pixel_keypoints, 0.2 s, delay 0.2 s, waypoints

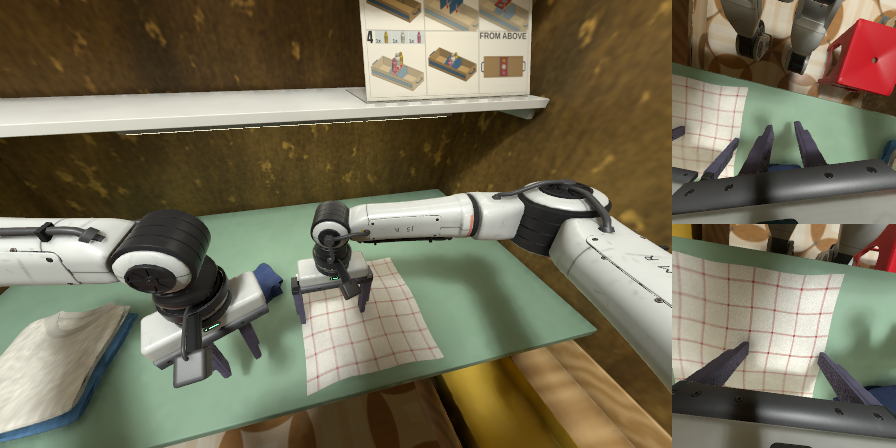R -7 203 523, 0 78 62, -98 13 -16, 128. L -159 224 374, -1 77 64, -83 35 -43, 39. Base. Camera 613, 0 -78 -62

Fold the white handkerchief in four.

R483551508508597498463608516 L403666471406731480439705465 B500500500
